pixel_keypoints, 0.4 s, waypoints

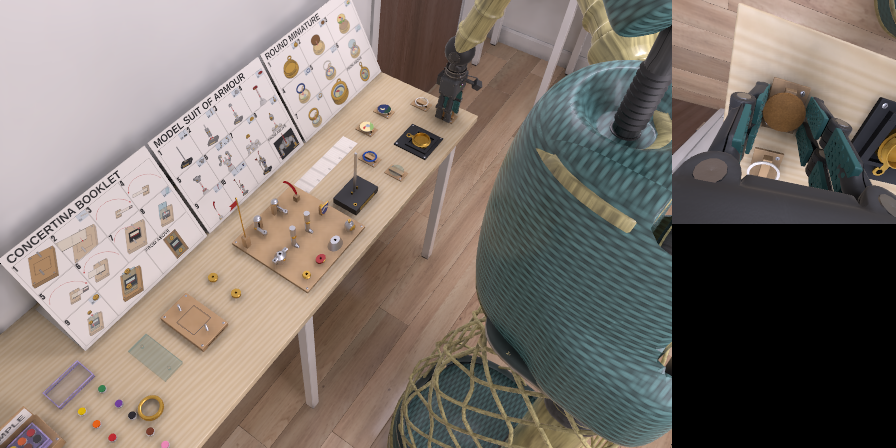R 355 -361 1888, -1 60 80, -59 65 -49, 42. Camera 1324, 0 -60 -80

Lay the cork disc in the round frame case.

R616282492613321492605334494
